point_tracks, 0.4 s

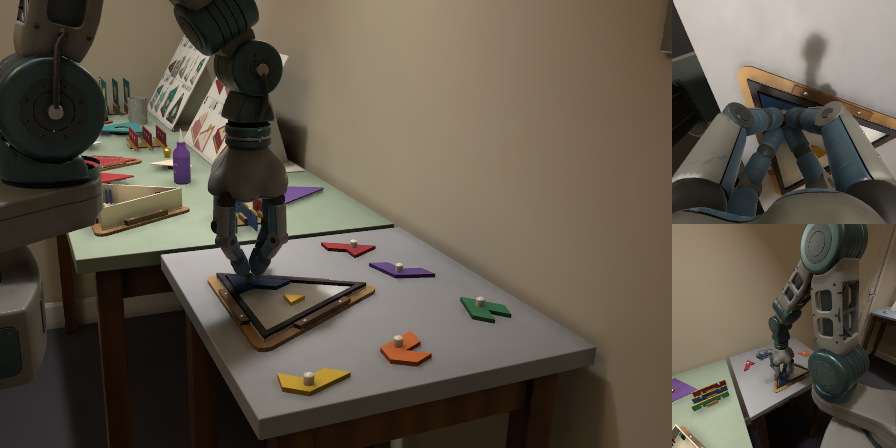R -119 49 1000, -3 95 30, 85 18 -49, 9, tips 0 -14 159, 15 0 158, 0 14 159, -14 0 159. Base. Camera 402, 3 -95 -30
0: (247.7, 173.8, 0.964)
1: (240.1, 256.7, 1.007)
2: (256.6, 261.0, 0.993)
3: (0.000, -0.014, 0.159)
4: (0.015, 0.000, 0.158)
5: (0.000, 0.014, 0.159)
6: (-0.014, 0.000, 0.159)
base: (0.000, 0.000, 0.000)

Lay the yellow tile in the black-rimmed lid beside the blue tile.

0: (241.4, 140.2, 0.952)
1: (217.5, 221.6, 1.010)
2: (268.1, 233.3, 0.967)
3: (0.000, -0.043, 0.158)
4: (0.043, 0.000, 0.158)
5: (0.000, 0.043, 0.158)
6: (-0.043, 0.000, 0.158)
